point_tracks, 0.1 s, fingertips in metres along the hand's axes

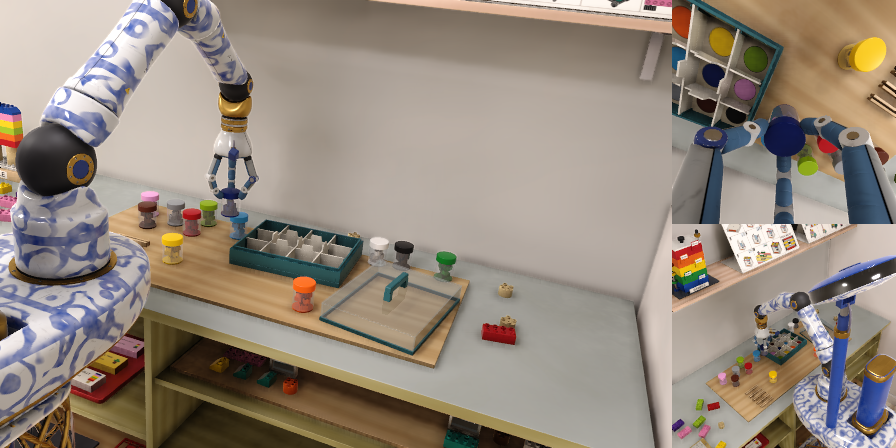R -247 -76 1442, -10 93 36, -93 -22 30, 39, tips 0 -27 146, 25 14 146, -23 13 146. Base. Camera 625, 10 -93 -36
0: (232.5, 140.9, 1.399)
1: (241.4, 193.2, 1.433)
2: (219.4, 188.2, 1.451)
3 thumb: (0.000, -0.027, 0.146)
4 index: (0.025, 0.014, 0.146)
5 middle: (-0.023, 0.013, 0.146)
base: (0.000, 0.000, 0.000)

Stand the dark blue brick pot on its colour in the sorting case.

0: (254.6, 144.8, 1.390)
1: (260.4, 196.7, 1.426)
2: (243.6, 192.9, 1.439)
3 thumb: (0.000, -0.012, 0.140)
4 index: (0.005, 0.003, 0.137)
5 middle: (-0.004, 0.002, 0.137)
